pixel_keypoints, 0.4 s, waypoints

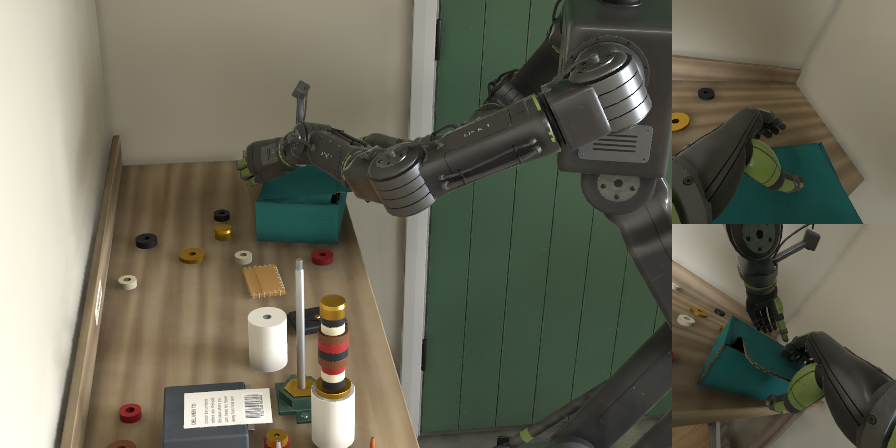R 34 -81 2039, -57 61 55, -74 -67 -2, 66, tips 15 6 125, 21 87 126, 4 87 125, -12 88 122, -27 90 109. L -116 -121 2059, 14 13 98, 99 -9 -13, 80, tips 15 1 124, 21 -94 125, 4 -94 126, -12 -94 122, -28 -96 107. Base. Camera 933, 0 -89 -45

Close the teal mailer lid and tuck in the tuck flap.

R558371491537457491505415491t500505500i500497500m499495500r500495500l500496500 L431403505468418504417425504t500500500i500500500m500500500r500500500l500500500 B500500500
